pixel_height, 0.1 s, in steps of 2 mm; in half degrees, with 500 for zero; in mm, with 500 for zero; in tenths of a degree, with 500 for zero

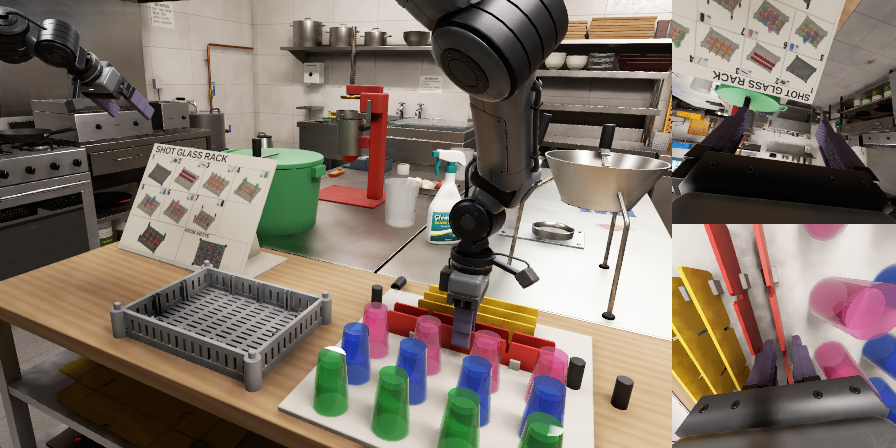R 227 413 684, 0 100 -1, -46 0 -89, 24. L -475 91 1095, 30 64 71, -92 0 38, 94. Base. Camera 1307, 1 31 95, 100 -3 0

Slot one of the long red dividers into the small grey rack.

R462334447500500500476 L129110608 B500500500
